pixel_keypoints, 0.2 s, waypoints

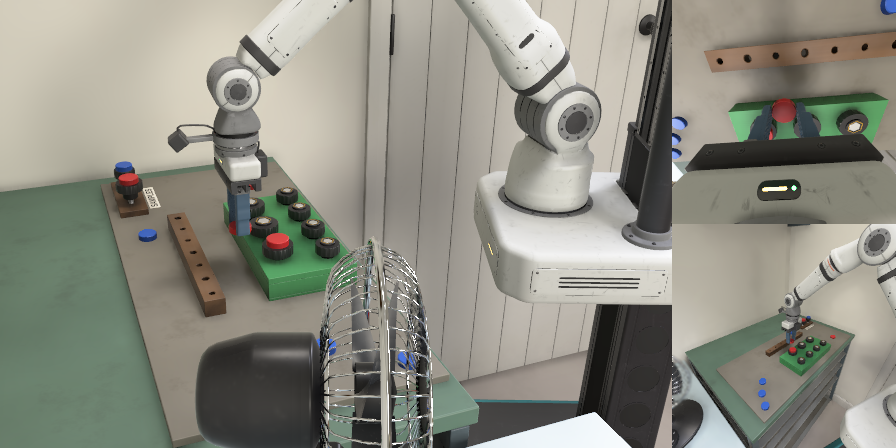R -154 -3 1248, -2 90 44, -36 -42 84, 34. Camera 658, 1 -89 -45

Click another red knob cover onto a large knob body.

R416374525422485528416469520
